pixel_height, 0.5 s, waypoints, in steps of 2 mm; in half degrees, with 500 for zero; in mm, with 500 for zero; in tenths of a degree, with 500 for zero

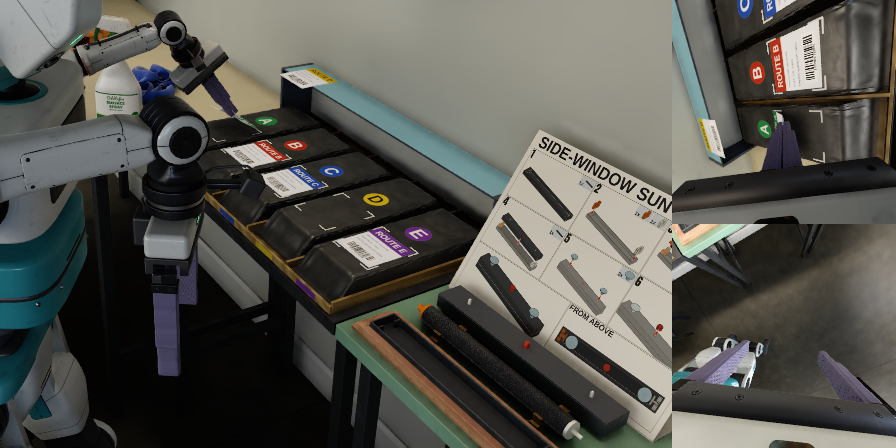R -146 629 820, 0 100 0, 0 0 -100, 128. L -197 788 1884, 48 82 30, -67 57 -48, 0. Base. Camera 1780, 3 50 87, 100 -7 0

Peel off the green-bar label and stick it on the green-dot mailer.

L225114491500500501500 B500500500
